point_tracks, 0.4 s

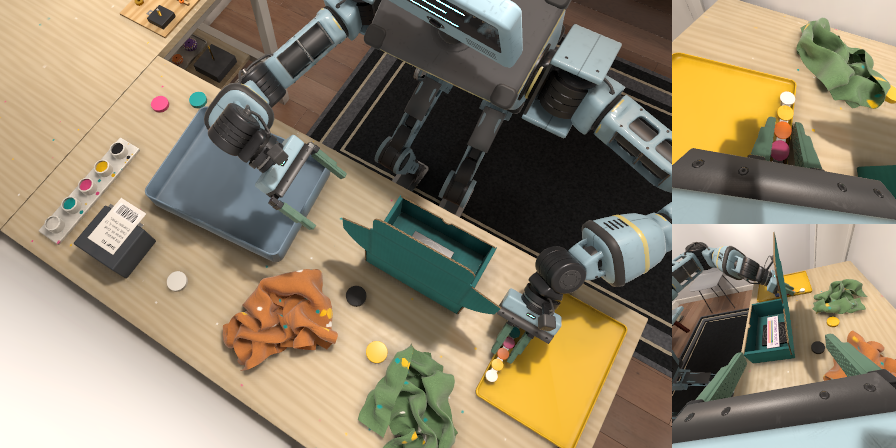R -23 -49 983, 76 57 31, -48 82 -31, 110. L 345 262 1060, -39 84 38, -84 -49 24, 25. Base. Camera 1124, -5 -37 -93
0: (272.7, 158.8, 0.945)
1: (339.5, 170.3, 1.003)
2: (306.0, 225.2, 0.962)
10: (534.4, 305.0, 1.015)
11: (493.3, 344.8, 1.065)
12: (513.2, 356.8, 1.055)
base: (0.000, 0.000, 0.000)

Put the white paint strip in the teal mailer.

0: (272.7, 158.7, 0.945)
1: (339.6, 170.1, 1.003)
2: (306.1, 225.1, 0.962)
10: (536.8, 302.8, 1.001)
11: (496.2, 343.9, 1.051)
12: (514.3, 354.8, 1.042)
